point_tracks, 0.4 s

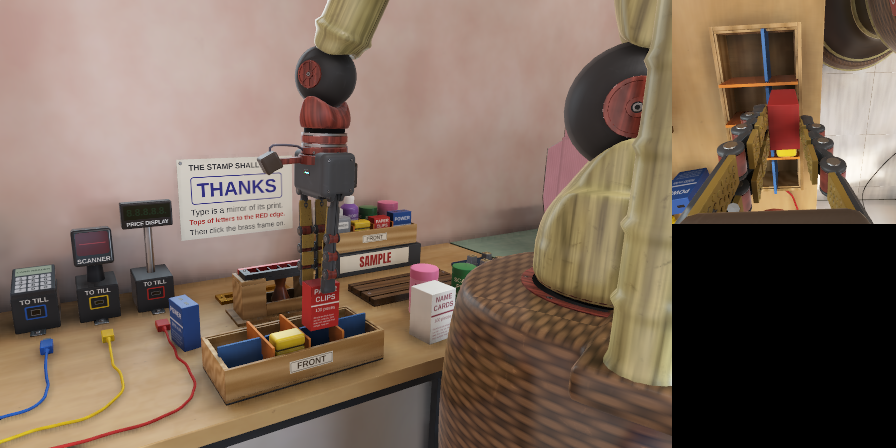R -22 74 707, -3 98 22, 50 20 -84, 29. Camera 1179, 1 -98 -22
0: (322.0, 192.2, 0.680)
1: (312.4, 268.8, 0.727)
2: (328.3, 278.6, 0.686)

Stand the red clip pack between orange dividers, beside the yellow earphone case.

0: (321.8, 195.5, 0.682)
1: (313.0, 272.2, 0.727)
2: (327.3, 281.2, 0.690)
